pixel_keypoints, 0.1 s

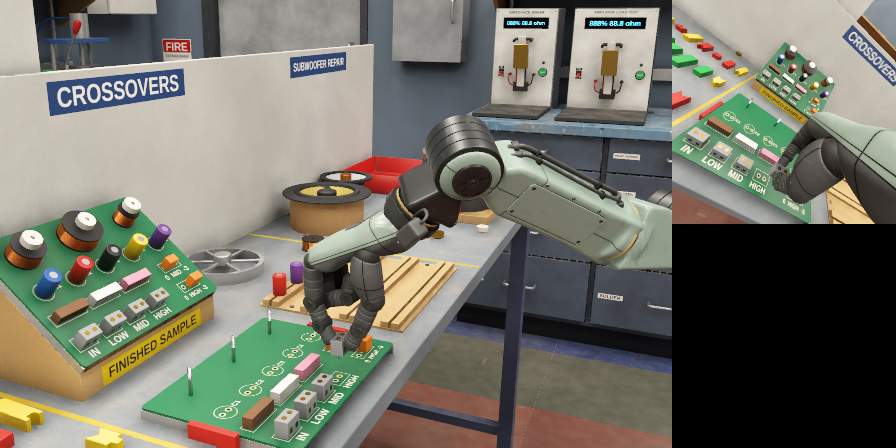R 6 131 841, -4 95 31, -87 -19 46, 2, tips 19 42 148, 21 71 149, 8 54 76, -13 51 68. Base. Camera 1279, 0 -96 -28

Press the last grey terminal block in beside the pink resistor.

R505543493506687494493681491t502518494i503482493m500499501r500500500
